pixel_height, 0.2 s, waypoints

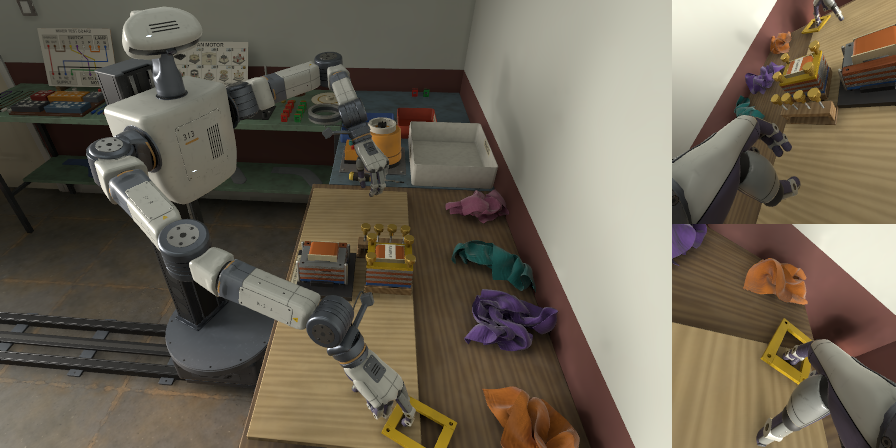R 78 779 432, 0 100 0, 84 0 -55, 96, tips 15 -11 124, 23 104 125, 6 105 125, -10 40 66, -21 39 60. L 87 663 1039, 0 100 0, -56 0 83, 36, tips 15 -21 124, 24 -72 125, 6 -73 125, -10 -40 66, -21 -39 59. Base. Camera 807, -1 61 79, 100 2 0

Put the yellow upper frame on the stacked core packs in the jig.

R368393029500499500500t500500500i500500500m500501500r500501500l501500499 L368187143500499500501t500500500i500500500m500500500l500500500 B500500500
